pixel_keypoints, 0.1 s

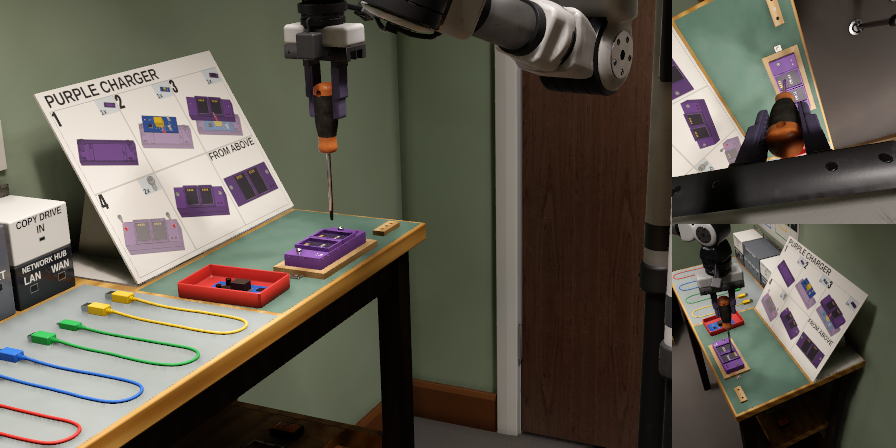R -12 -165 1609, 5 96 29, 80 13 -58, 32. Camera 518, -5 -96 -29

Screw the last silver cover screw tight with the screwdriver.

R482202492472328485501327500
